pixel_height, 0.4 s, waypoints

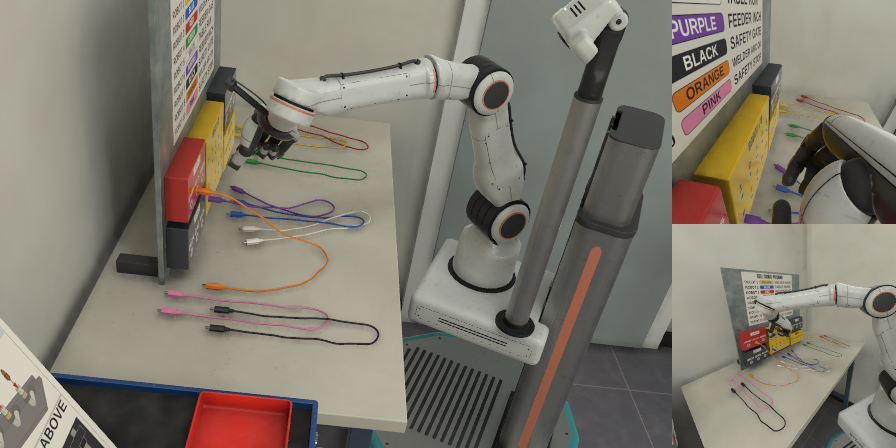R -137 729 1335, -48 87 9, 19 0 98, 8, tips 24 46 154, 25 88 156, 9 62 105, -14 58 93, -31 56 84. Base. Camera 918, 6 55 84, 99 -11 0

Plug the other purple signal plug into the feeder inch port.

R247146165502514503501t500500500i500500501m500500501r500500501l501500501
